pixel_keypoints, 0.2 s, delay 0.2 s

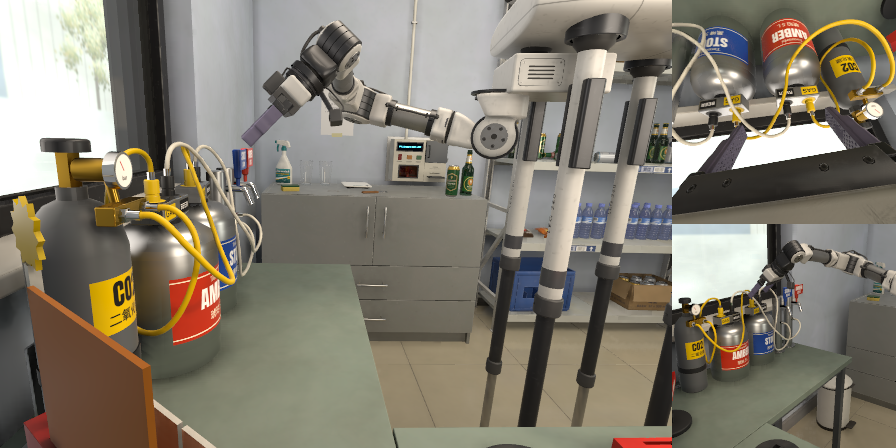R -152 -155 671, -70 71 0, 24 24 -94, 110. Base. Camera 390, 3 -98 -22

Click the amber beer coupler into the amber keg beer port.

R474279500426354501431353501 B500500500
